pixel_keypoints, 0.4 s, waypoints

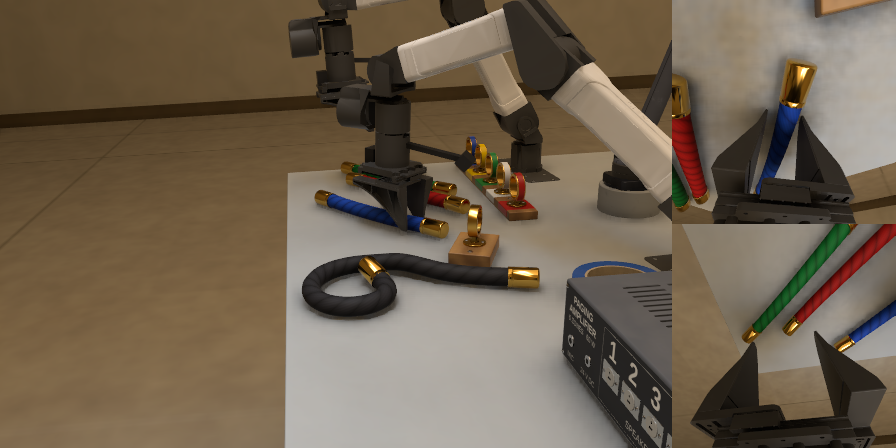R 64 -205 1339, 10 95 31, 11 30 -95, 75. L 127 -5 1099, 2 93 36, -69 27 -67, 42. Camera 383, -5 -94 -33

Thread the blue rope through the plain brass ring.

R525258500 L576391501568499510581491492
